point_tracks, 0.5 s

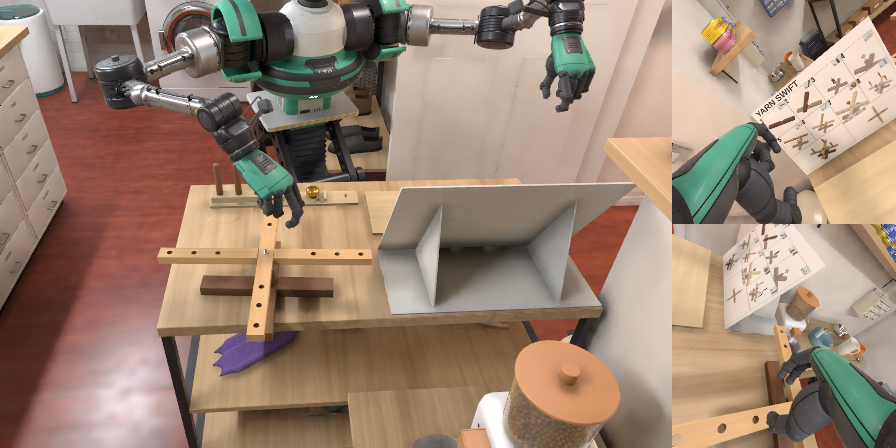R -110 -19 1039, 0 77 64, 83 35 -43, 46, tips 15 16 124, 24 77 125, 6 77 125, -10 40 66, -21 39 59. L 439 -240 1091, -3 79 61, -7 -61 79, 32, tips 16 -15 109, 16 -80 109, 6 -44 74, -10 -40 66, -22 -39 60. Base. Camera 757, 3 -80 -61
0: (273.6, 160.8, 0.962)
1: (264.9, 207.3, 1.053)
2: (291.9, 219.1, 1.025)
3: (0.015, 0.016, 0.124)
4: (0.024, 0.077, 0.125)
5: (0.006, 0.077, 0.125)
6: (-0.010, 0.040, 0.066)
7: (-0.021, 0.039, 0.059)
10: (568.2, 46.2, 1.017)
11: (546.0, 99.2, 1.111)
12: (555.9, 110.5, 1.070)
13: (0.016, -0.015, 0.109)
14: (0.016, -0.080, 0.109)
15: (0.006, -0.044, 0.074)
16: (-0.010, -0.040, 0.066)
17: (-0.022, -0.039, 0.060)
base: (0.000, 0.000, 0.000)

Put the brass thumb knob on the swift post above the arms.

0: (284.1, 147.8, 1.019)
1: (279.3, 191.1, 1.115)
2: (296.2, 207.0, 1.073)
4: (0.024, 0.078, 0.125)
10: (568.2, 46.2, 1.017)
11: (546.0, 99.3, 1.111)
12: (555.9, 110.5, 1.070)
13: (0.016, -0.014, 0.109)
14: (0.016, -0.079, 0.110)
17: (-0.021, -0.039, 0.059)
